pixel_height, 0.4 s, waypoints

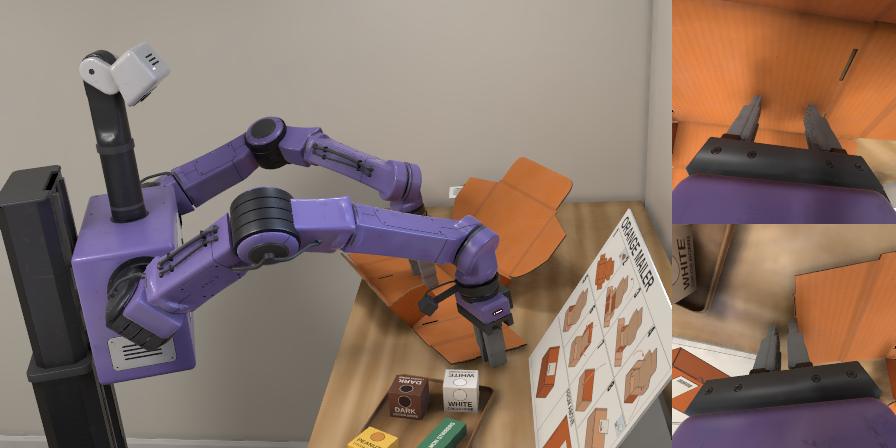R 191 728 1215, 16 99 5, -37 1 93, 15. L 110 725 1544, 18 98 4, -24 0 97, 61. Base. Camera 742, -3 36 93, 100 10 0

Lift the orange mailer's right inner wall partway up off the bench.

R489345026519514501501 L424280003500501501501 B500500500
